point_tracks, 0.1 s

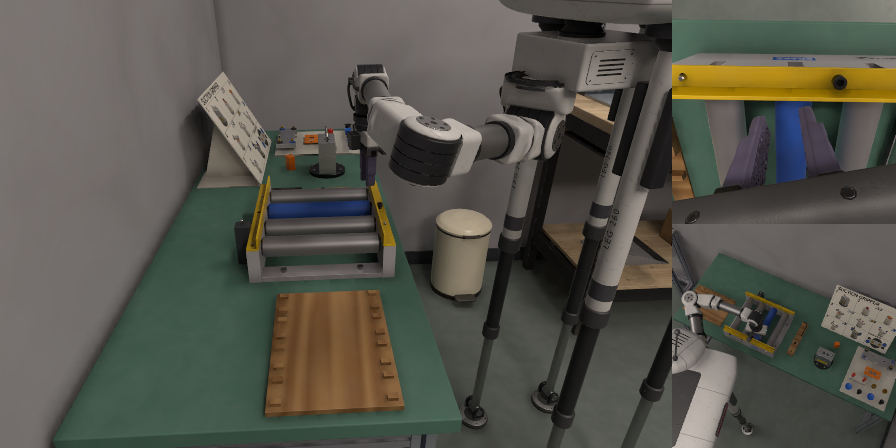R 74 -109 1092, 1 88 47, 29 45 -85, 26. Base. Camera 553, -1 -88 -47
0: (367.6, 127.0, 1.035)
1: (363.2, 173.4, 1.111)
2: (370.0, 180.5, 1.072)
base: (0.000, 0.000, 0.000)

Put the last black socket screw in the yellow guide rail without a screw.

0: (353.3, 123.8, 1.085)
1: (347.8, 168.6, 1.160)
2: (358.3, 174.5, 1.125)
